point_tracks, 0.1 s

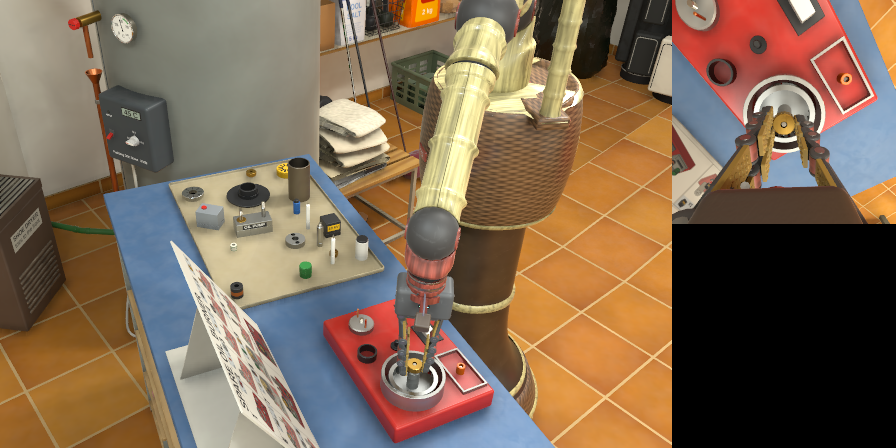R 140 240 1206, -3 81 58, 99 9 -8, 25. Base. Camera 997, 2 -82 -57
0: (421.2, 308.6, 1.137)
1: (401.5, 357.6, 1.208)
2: (427.1, 360.3, 1.205)
base: (0.000, 0.000, 0.000)

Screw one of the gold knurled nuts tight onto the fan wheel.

0: (421.8, 308.5, 1.137)
1: (399.3, 356.9, 1.210)
2: (430.7, 360.6, 1.204)
